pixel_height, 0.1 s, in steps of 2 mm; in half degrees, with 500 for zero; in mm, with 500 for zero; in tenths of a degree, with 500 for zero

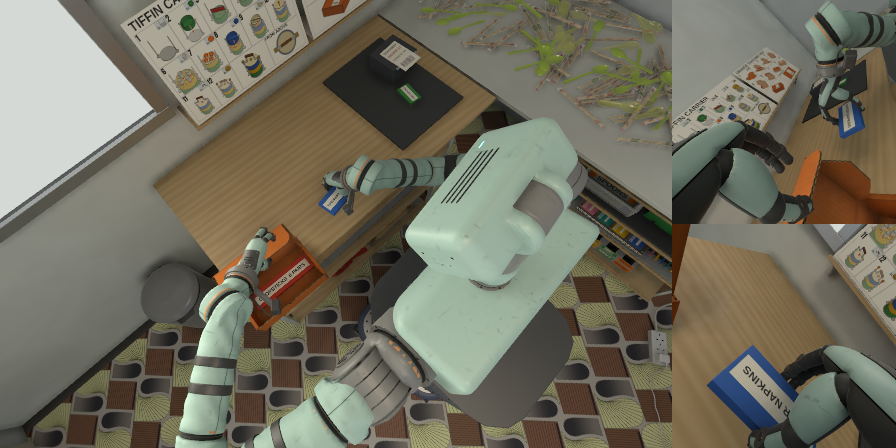R -72 882 420, 4 100 -3, -79 5 62, 53, tips 14 6 105, 18 71 105, 3 71 105. L -221 753 225, 4 94 34, -12 34 -93, 36, tips 13 -15 104, 18 -63 106, 4 -63 105. Base. Camera 1764, -8 93 35, 100 9 0

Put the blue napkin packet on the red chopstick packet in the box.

R338193441500500500485t500510500i500494500m500496499 L269249506500500500501t501501500i500500499 B502511472
